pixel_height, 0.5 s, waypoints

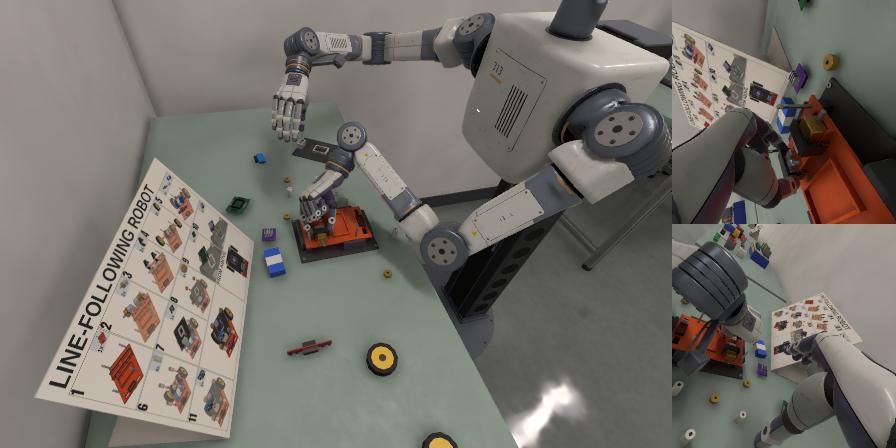R -80 468 750, -4 94 -34, -12 -34 -93, 96, tips 15 -12 123, 21 106 124, 4 106 125, -13 107 122, -28 104 102. L -13 598 537, 17 77 -62, 96 1 27, 18, tips 13 -24 124, 14 -70 125, 7 -44 63, -10 -41 57, -21 -41 52. Base. Camera 657, 3 73 68, 100 -4 0

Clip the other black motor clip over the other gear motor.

R295131188500500500500t500500500i500500500m500500500r500500500l500500500 L319233041500500499485t506461484i508540482m500499499r500498498l500500500 B500500500
